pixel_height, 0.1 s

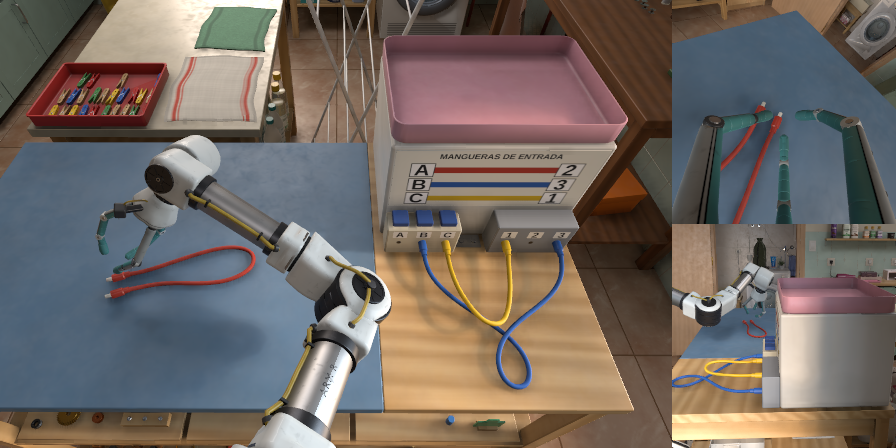R -445 703 455, -67 71 -23, -32 0 95, 40, tips 0 -27 200, 22 13 199, -23 13 200. Camera 771, 0 79 61, 100 0 0

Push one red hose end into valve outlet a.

R118259056501499501500t500500500i500500500m500500500
